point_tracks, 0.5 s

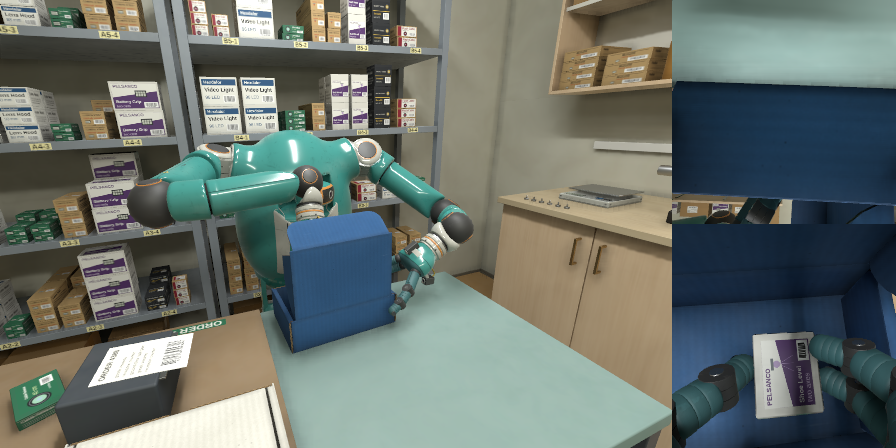R -36 136 643, 12 97 -22, -93 3 -35, 34, tips 0 -26 145, 12 23 146, -12 27 146. L 90 148 701, -79 59 -14, 35 27 -89, 126, tips 0 75 145, 12 -75 146, -12 -77 145. Base. Camera 392, -3 -95 -30
0: (310.8, 232.4, 0.669)
1: (329.5, 289.2, 0.653)
2: (303.8, 292.1, 0.633)
3: (0.000, -0.026, 0.145)
4: (0.012, 0.023, 0.146)
5: (-0.012, 0.027, 0.146)
10: (417.8, 257.2, 0.717)
11: (393.4, 307.4, 0.636)
12: (361.8, 276.4, 0.766)
13: (0.000, 0.075, 0.145)
14: (0.012, -0.075, 0.146)
15: (-0.012, -0.077, 0.145)
base: (0.000, 0.000, 0.000)

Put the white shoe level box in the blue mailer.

0: (312.5, 254.0, 0.676)
1: (331.5, 310.7, 0.659)
2: (306.1, 314.4, 0.640)
3: (0.000, -0.027, 0.145)
4: (0.012, 0.024, 0.146)
5: (-0.012, 0.028, 0.146)
10: (417.5, 257.2, 0.717)
11: (392.3, 306.6, 0.638)
12: (362.2, 277.1, 0.763)
13: (0.000, 0.061, 0.149)
14: (0.012, -0.062, 0.151)
15: (-0.012, -0.066, 0.150)
